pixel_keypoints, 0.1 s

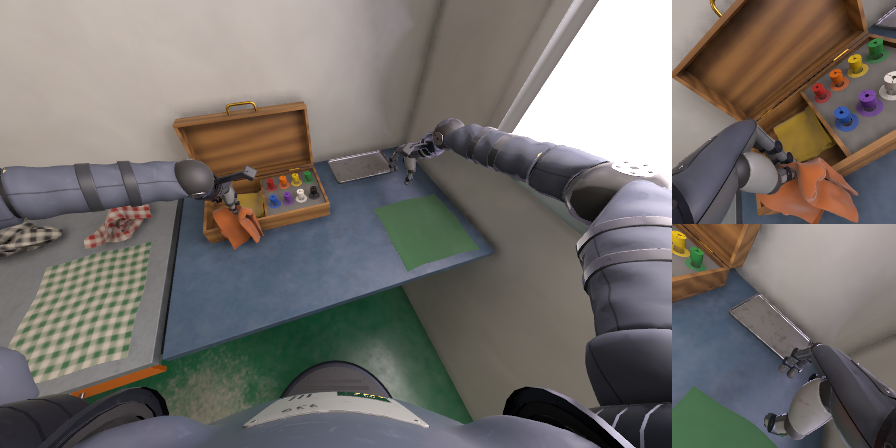R 216 -166 752, 0 62 79, -41 -72 56, 58, tips 15 11 124, 23 83 126, 6 83 125, -10 40 66, -22 40 59. L -296 -47 651, 0 62 78, 32 74 -59, 0, tips 14 -39 125, 24 -48 125, 6 -50 126, -10 -43 56, -22 -42 51. Base. Head 0 52. Camera 589, 0 -62 -78

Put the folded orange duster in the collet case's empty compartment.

R572377500569434503558416496t500500500i500500500m500500500l500500500 L382423532399474528399467527t506460478i493518491m498518488r499500500l500500500
